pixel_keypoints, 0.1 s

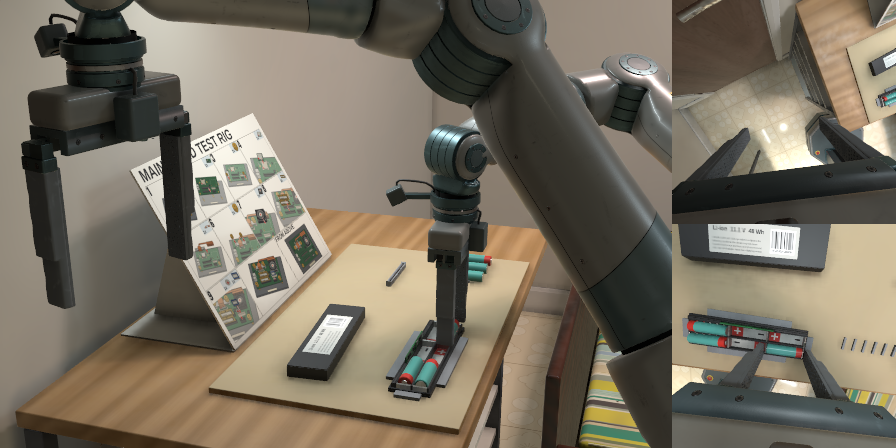R 169 147 1340, 1 95 31, 33 -30 90, 73. L -189 38 819, 2 95 31, 59 -26 76, 128. Base. Camera 599, -1 -95 -32

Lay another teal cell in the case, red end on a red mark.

R616526499607662497621622501 L277367500 B500500500
